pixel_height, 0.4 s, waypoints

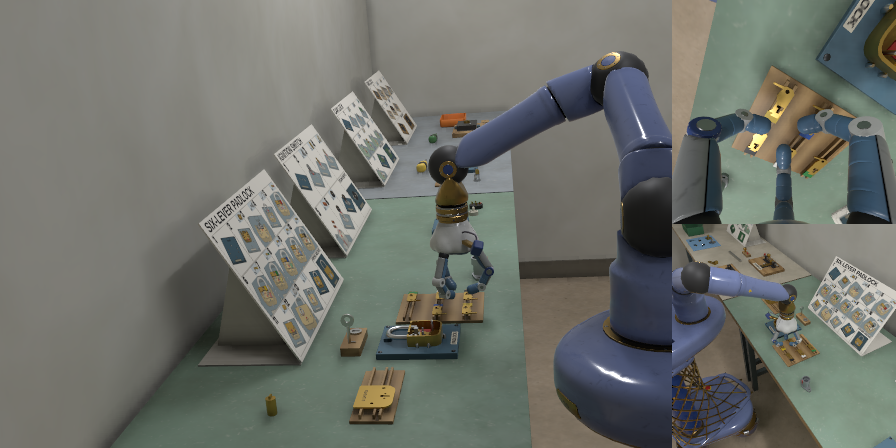R 176 576 1496, 1 100 0, -98 1 18, 33, tips 0 -24 133, 21 12 133, -21 12 133. Base. Camera 617, -3 27 96, 99 10 0

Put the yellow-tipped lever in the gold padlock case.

R461301029500501500501t500500500i500500500m500500500 B500500500
